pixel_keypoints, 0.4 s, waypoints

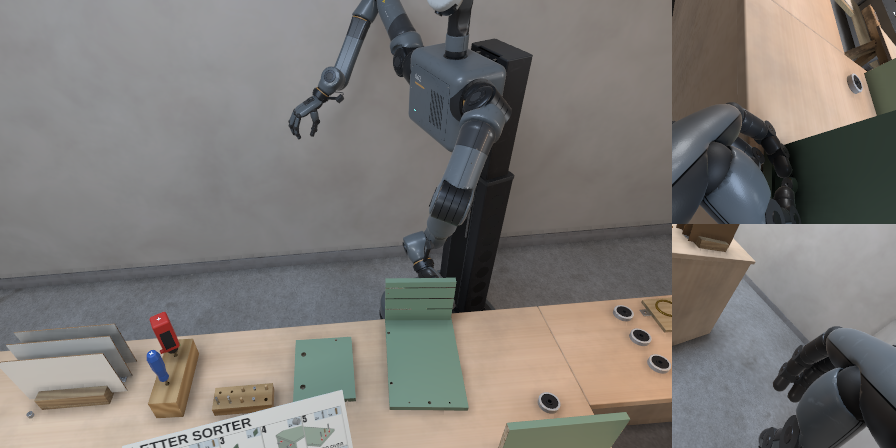R -114 -335 1677, -6 81 59, -93 16 -32, 37, tips 17 20 124, 26 73 125, 6 73 125, -15 73 121. L 296 255 1329, -28 77 -58, -87 -45 -19, 2, tips 17 -31 108, 25 -55 109, 6 -45 63, -14 -42 56. Base. Camera 1084, -6 -78 -63

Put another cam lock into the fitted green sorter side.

R469317500477363501460365499t501499500i500500500m500500500r500499500 L605578498597627499601630498t502491496i499508495m500501500r500500500 B499500500
